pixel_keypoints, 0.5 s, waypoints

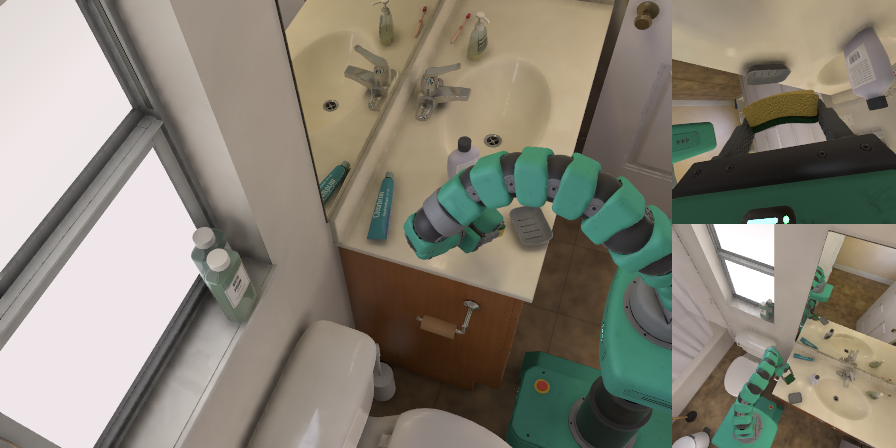R 359 -2 1521, 70 -17 69, -62 -63 47, 78. Camera 1759, -12 -57 -81

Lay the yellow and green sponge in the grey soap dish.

R639476540681502524665462527
